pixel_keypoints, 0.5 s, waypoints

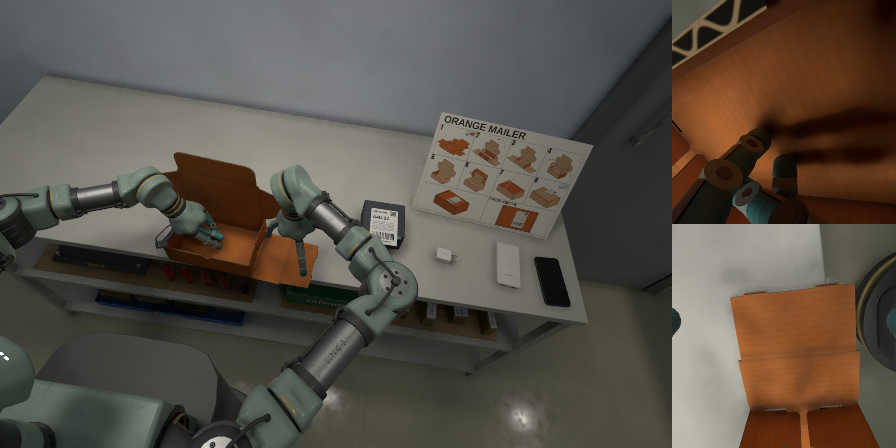R -96 48 979, -4 52 86, -75 55 -37, 142, tips 0 -82 147, 71 41 147, -71 41 146. L -336 44 1053, 37 54 75, -92 10 38, 29, tips 0 -34 130, 12 -12 155, -15 -8 156. Base. Camera 1754, 9 -54 -84

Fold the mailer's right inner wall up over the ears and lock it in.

R463511493487514495437563506t500507500i495497500m506497500 L351489512370526511387524510t500501501i500500500m482510499 B500500500
